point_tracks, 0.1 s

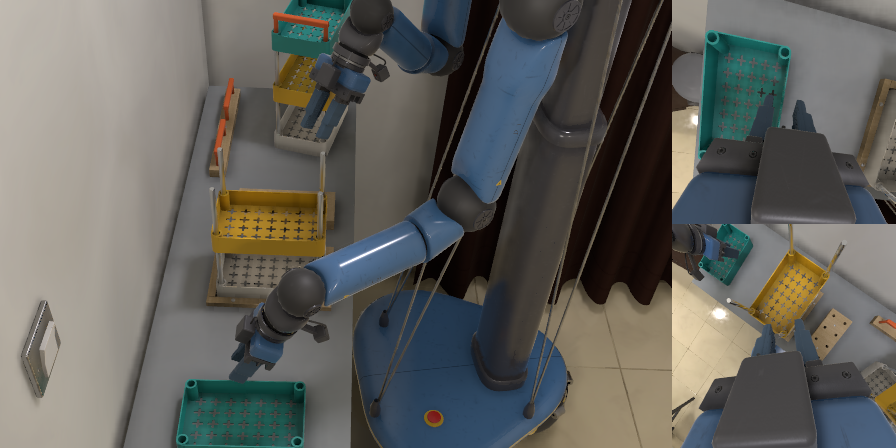R -35 -176 1507, -44 85 29, -69 -52 50, 30. L -165 244 1432, -50 62 61, 1 -70 72, 30. Base. Camera 1264, 3 -72 -70
0: (344.7, 65.8, 1.472)
1: (325.1, 132.5, 1.494)
2: (306.2, 119.5, 1.520)
10: (270.6, 327.3, 1.359)
11: (240.6, 353.2, 1.450)
12: (237.9, 377.2, 1.414)
base: (0.000, 0.000, 0.000)

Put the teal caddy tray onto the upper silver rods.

0: (338.9, 65.7, 1.514)
1: (318.9, 130.3, 1.535)
2: (300.6, 117.5, 1.560)
10: (270.8, 330.3, 1.365)
11: (240.7, 356.2, 1.456)
12: (238.1, 380.0, 1.420)
